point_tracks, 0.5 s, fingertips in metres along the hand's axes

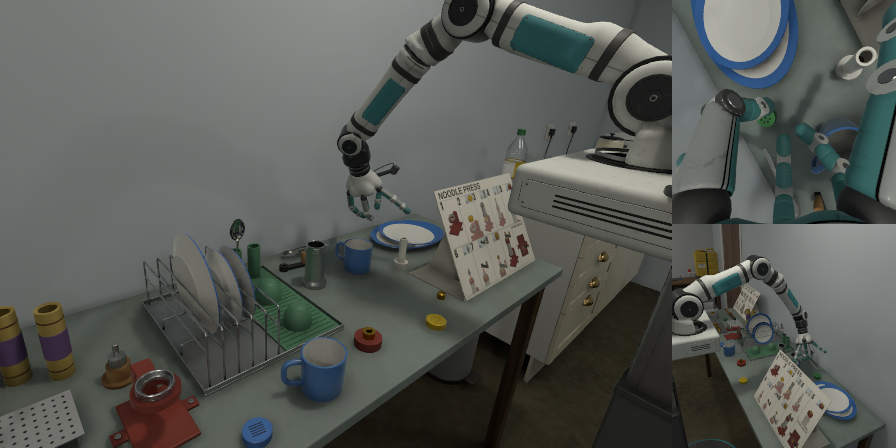R 106 -38 1211, 25 74 62, -66 60 -46, 33, tips 0 -30 147, 112 -36 129, 13 17 147, -13 17 147, -111 -36 131. Base. Camera 552, 6 -93 -37
0: (361.4, 178.6, 1.137)
1: (374.9, 205.5, 1.223)
2: (364.3, 215.6, 1.199)
3 thumb: (0.000, -0.030, 0.147)
4 index: (0.112, -0.036, 0.129)
5 middle: (0.013, 0.017, 0.147)
6 ring: (-0.013, 0.017, 0.147)
7 little: (-0.111, -0.036, 0.131)
base: (0.000, 0.000, 0.000)

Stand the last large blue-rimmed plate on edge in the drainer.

0: (379.9, 185.6, 1.209)
1: (393.2, 206.8, 1.300)
2: (385.9, 216.1, 1.284)
3 thumb: (0.000, -0.021, 0.145)
4 index: (0.113, -0.036, 0.129)
5 middle: (0.010, 0.014, 0.146)
6 ring: (-0.010, 0.014, 0.146)
7 little: (-0.113, -0.037, 0.129)
